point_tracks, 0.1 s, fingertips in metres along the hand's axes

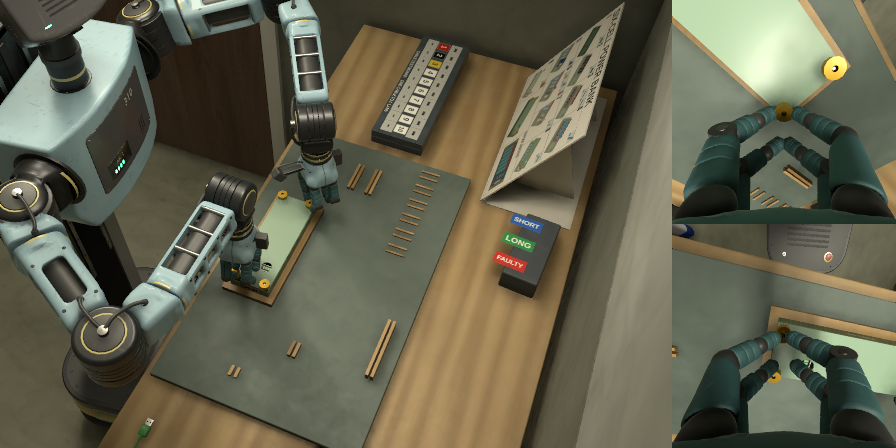R -172 87 1348, -1 60 80, 18 -79 59, 4, tips 18 -11 129, 19 10 129, -19 14 131, -19 -14 131. L -35 -51 1459, 1 59 80, -38 -74 55, 13, tips 19 15 131, 19 -15 131, -19 -6 128, -19 6 128. Base. Camera 1199, 0 -60 -80
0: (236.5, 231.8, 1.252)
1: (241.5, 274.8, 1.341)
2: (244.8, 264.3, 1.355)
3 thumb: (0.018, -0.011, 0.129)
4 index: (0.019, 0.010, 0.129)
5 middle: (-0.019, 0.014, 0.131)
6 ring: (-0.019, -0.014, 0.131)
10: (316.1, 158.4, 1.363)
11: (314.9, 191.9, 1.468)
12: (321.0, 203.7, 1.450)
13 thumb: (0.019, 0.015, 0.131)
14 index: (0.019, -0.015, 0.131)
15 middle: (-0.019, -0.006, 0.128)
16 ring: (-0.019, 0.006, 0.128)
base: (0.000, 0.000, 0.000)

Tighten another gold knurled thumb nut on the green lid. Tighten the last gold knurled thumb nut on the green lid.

0: (236.2, 232.5, 1.255)
1: (241.3, 278.9, 1.340)
2: (245.4, 261.6, 1.363)
3 thumb: (0.018, -0.019, 0.131)
4 index: (0.019, 0.019, 0.131)
5 middle: (-0.019, 0.018, 0.131)
6 ring: (-0.019, -0.018, 0.131)
10: (316.7, 157.5, 1.363)
11: (314.6, 192.0, 1.468)
12: (321.2, 202.7, 1.451)
13 thumb: (0.019, 0.016, 0.131)
14 index: (0.019, -0.016, 0.131)
15 middle: (-0.019, -0.007, 0.128)
16 ring: (-0.019, 0.007, 0.128)
